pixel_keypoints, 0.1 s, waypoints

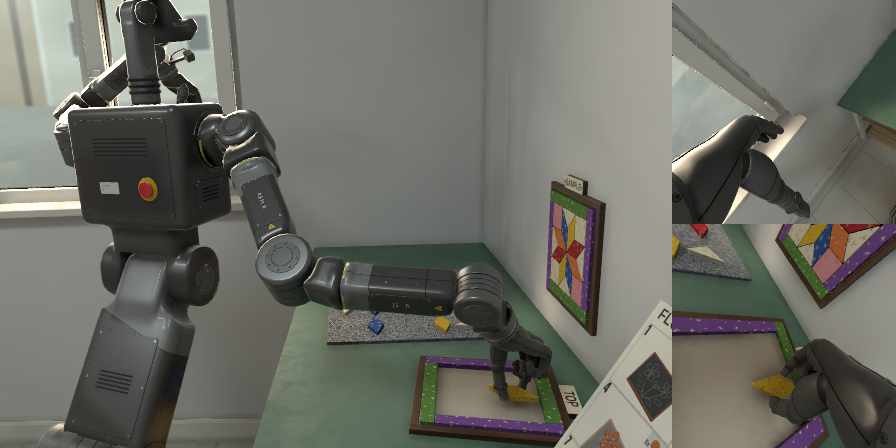R 300 276 913, 5 97 23, 84 -16 51, 18, tips 15 24 125, 15 70 125, 7 44 70, -10 41 63, -21 40 57. L -426 -306 1580, 5 97 23, -39 23 -89, 96, tips 15 12 123, 21 -106 124, 4 -106 125, -13 -107 122, -28 -104 102. Base. Camera 527, -4 -97 -23

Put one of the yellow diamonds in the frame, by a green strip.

R676649502670749507680743498t500505499i500497499m500500501r500500500l500500500 L350280500342345500366341500 B500500500
